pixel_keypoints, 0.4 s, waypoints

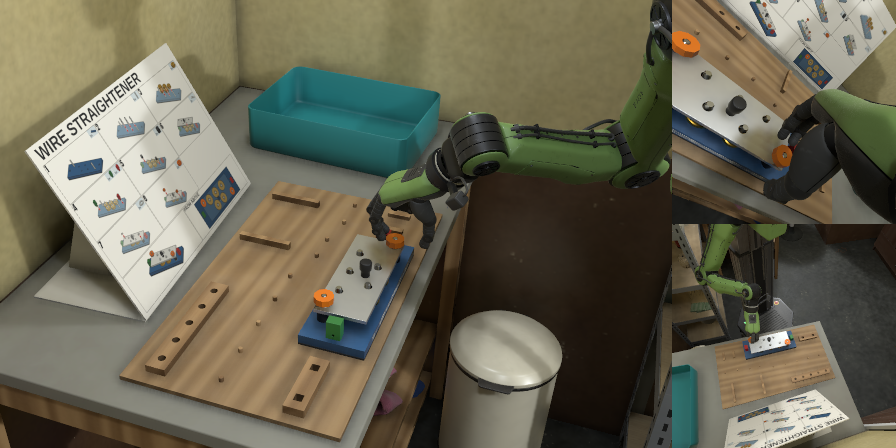R 105 18 1276, 6 73 68, -91 -24 34, 53, tips 15 14 125, 23 81 126, 6 82 126, -10 40 66. Base. Camera 808, 2 -83 -55

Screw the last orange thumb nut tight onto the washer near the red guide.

R565436496582515512544508499t500505500i500493500m500492500r500500501 B500500500
